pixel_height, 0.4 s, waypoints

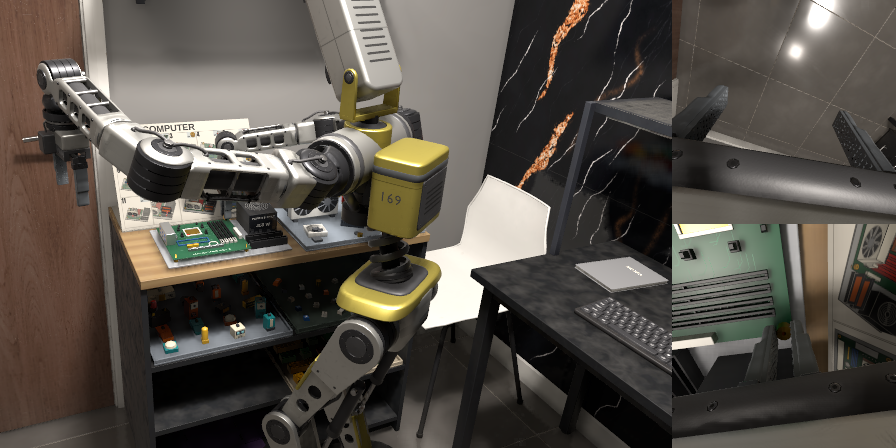R -265 752 1680, -1 100 0, -52 0 85, 15. L -464 466 1108, 0 100 0, 61 0 -79, 110. Base. Camera 798, 3 41 91, 100 -7 0

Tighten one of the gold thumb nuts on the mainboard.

R225212047500504499515 L071187332 B500500500
